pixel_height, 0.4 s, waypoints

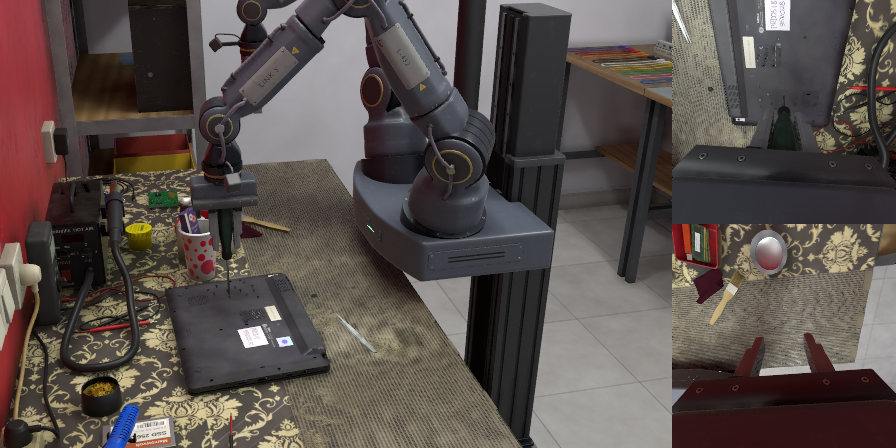R -185 514 1838, 0 100 0, -24 0 97, 50. L -190 610 1287, 0 100 0, -97 0 -24, 26. Base. Camera 747, 0 41 91, 100 -1 0

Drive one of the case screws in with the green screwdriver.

R255104233 L226242133500500500474 B500500500
